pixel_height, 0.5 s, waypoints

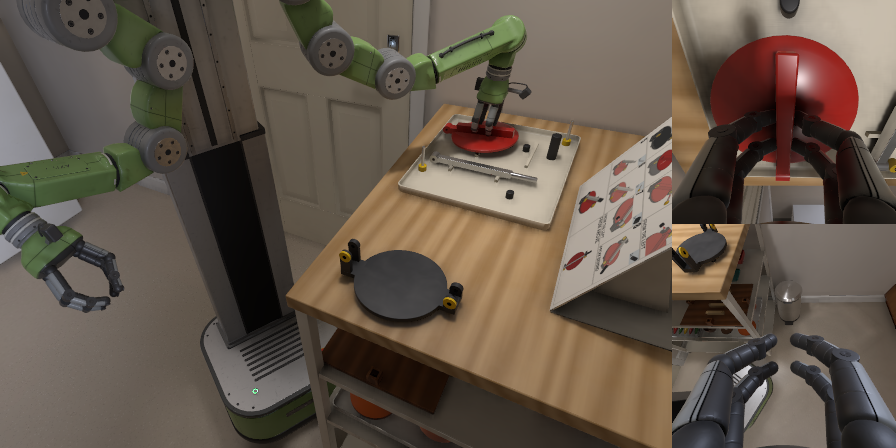R -438 560 514, 65 71 -27, -43 6 -90, 13, tips 18 -15 147, 18 15 147, -18 15 146, -18 -15 146. L 368 623 1128, -8 100 4, -51 0 -86, 11, tips 18 14 145, 18 -13 145, -18 -13 145, -18 14 145. Base. Camera 671, -5 64 77, 100 7 0

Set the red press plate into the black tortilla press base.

R106294111500500500501t500500500i500500500m500500500r500500500 L487103117500500500489t500474485i500537476m500537475r500462476 B500500500
